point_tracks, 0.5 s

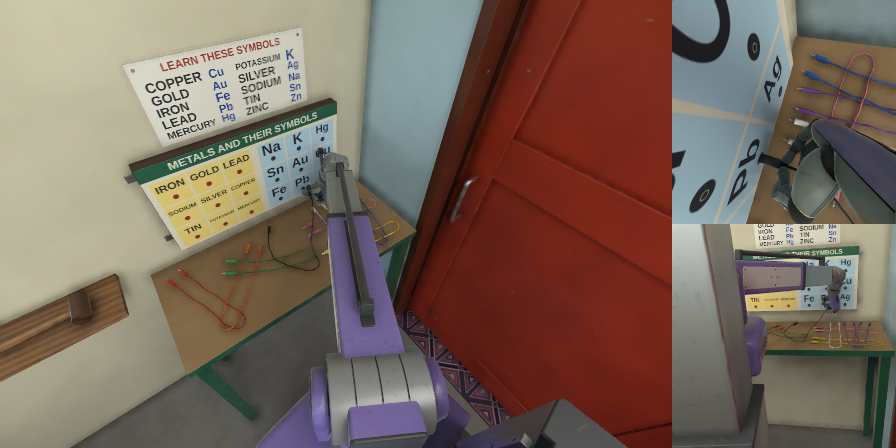R -113 -103 1116, -83 34 43, 52 23 82, 0, tips 17 38 104, 19 56 102, 7 33 78, -8 29 69, -17 30 62. Base. Camera 855, 0 -67 -74
0: (331.5, 182.3, 1.065)
1: (303.1, 194.5, 1.108)
2: (306.3, 196.1, 1.124)
3: (0.017, 0.038, 0.104)
4: (0.019, 0.056, 0.102)
5: (0.007, 0.033, 0.078)
6: (-0.008, 0.029, 0.069)
7: (-0.017, 0.030, 0.062)
base: (0.000, 0.000, 0.000)

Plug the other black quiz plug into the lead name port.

0: (332.0, 182.2, 1.065)
1: (303.0, 194.1, 1.105)
2: (307.4, 196.4, 1.127)
3: (0.017, 0.028, 0.104)
4: (0.018, 0.068, 0.105)
5: (0.006, 0.035, 0.084)
6: (-0.009, 0.031, 0.077)
7: (-0.018, 0.033, 0.070)
base: (0.000, 0.000, -0.001)
